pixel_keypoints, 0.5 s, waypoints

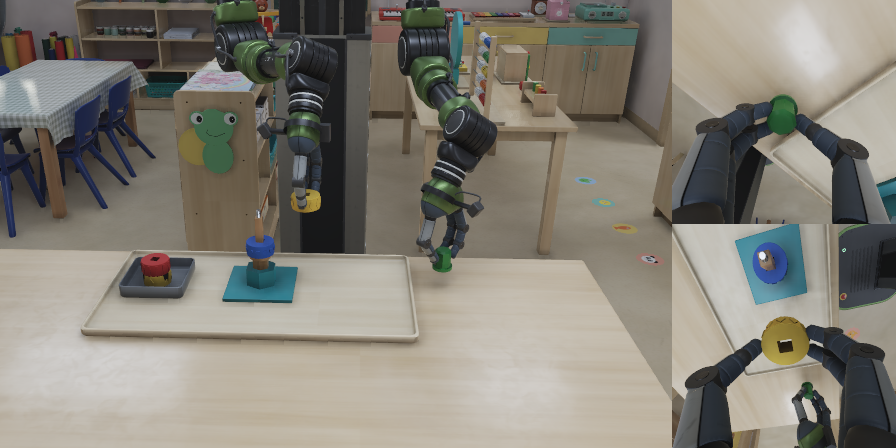R -55 -55 1248, 0 91 42, 16 -42 90, 46, tips 0 -31 145, 12 31 147, -12 32 146. L 200 54 1310, 5 89 46, -76 33 -56, 20, tips 0 19 145, 12 -21 146, -12 -17 146. Base. Camera 671, 1 -91 -42

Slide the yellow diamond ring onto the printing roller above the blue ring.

R417355496417458502424441491t500515497i500487498m500488498 L605456500599544503607537497t500479492i500523490m500516493 B500500500
